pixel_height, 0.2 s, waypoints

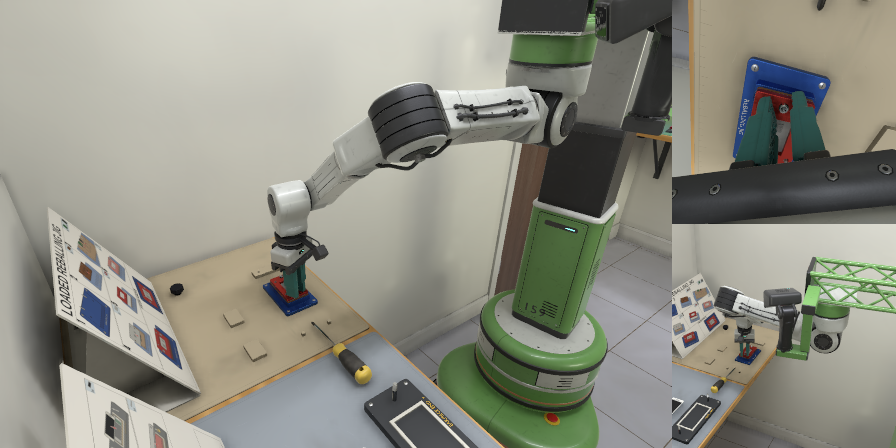R -110 585 785, 0 100 0, -51 0 -86, 17. Base. Camera 630, -1 47 88, 100 3 0

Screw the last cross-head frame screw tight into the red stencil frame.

R295287045500500500505 B500500500
